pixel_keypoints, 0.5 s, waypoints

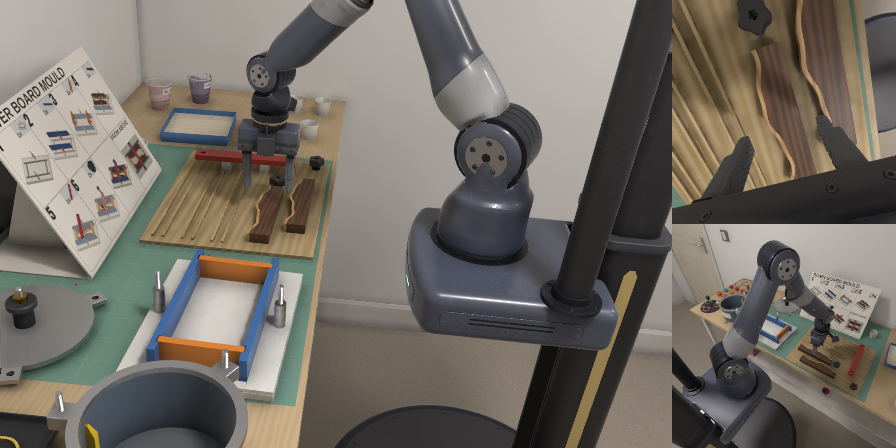R -132 -80 1357, -8 86 50, 99 10 -3, 67. Base. Camera 1501, 8 -86 -50

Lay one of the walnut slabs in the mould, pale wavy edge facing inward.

R432387520 B500500500
